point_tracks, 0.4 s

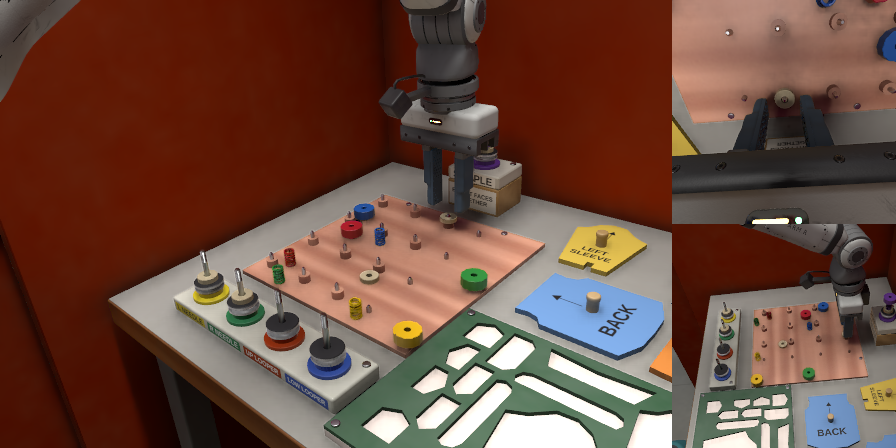R 142 -33 766, 9 89 45, -70 -26 66, 31. Base. Camera 368, -9 -89 -45
0: (446.8, 104.0, 0.713)
1: (464.3, 201.5, 0.750)
2: (431.2, 192.2, 0.783)
base: (0.000, 0.000, 0.000)

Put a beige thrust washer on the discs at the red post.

0: (446.7, 107.5, 0.716)
1: (464.3, 204.4, 0.752)
2: (431.2, 195.0, 0.786)
base: (0.000, 0.000, 0.001)
